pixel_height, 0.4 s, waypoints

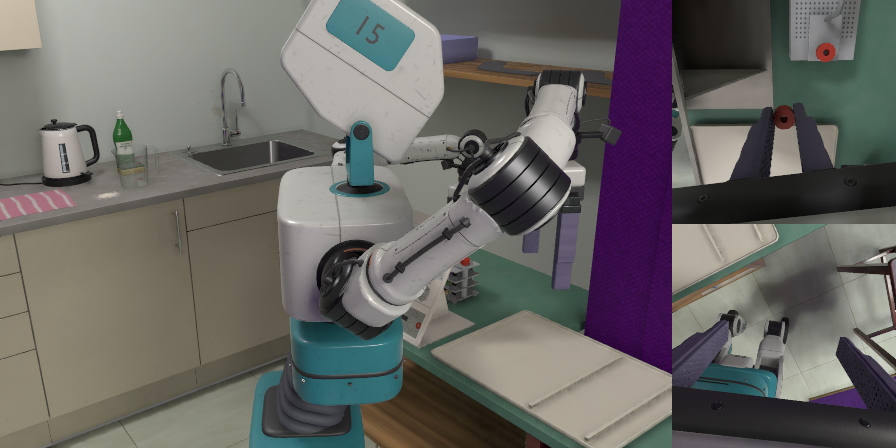R 310 415 964, 0 100 0, 5 0 -100, 128. L 316 632 1579, 0 100 0, 72 0 69, 23. Base. Camera 821, -1 34 94, 100 2 0

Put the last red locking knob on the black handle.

R544261406500500500500 L448229199500454500493 B500500500
